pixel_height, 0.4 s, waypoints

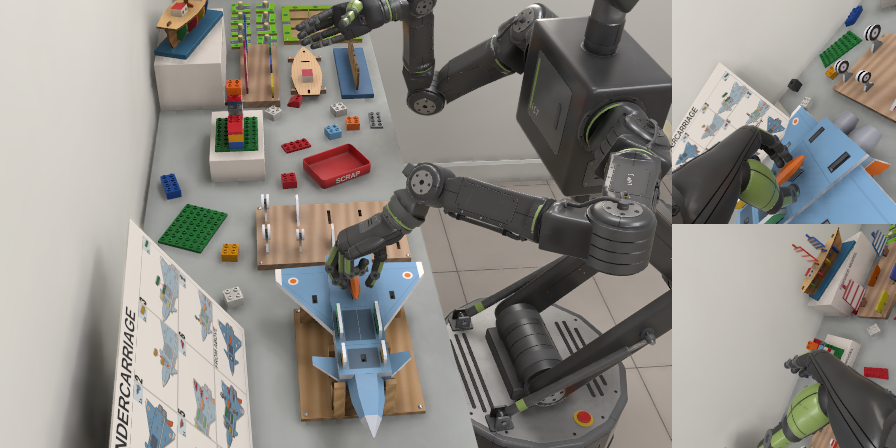R -17 737 1480, -60 -2 -80, -74 40 54, 96, tips 15 -12 123, 21 106 124, 4 106 125, -13 107 122, -28 104 102. L 49 951 970, -5 98 -18, 100 6 1, 29, tips 15 -23 125, 24 -67 126, 7 -68 125, -10 -40 66, -22 -40 59. Base. Camera 1081, 1 65 76, 100 -2 0

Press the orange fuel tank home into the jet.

R321025344 L354270151504493496498t500498500i500500500m500500500r500500500l501501501 B500500500
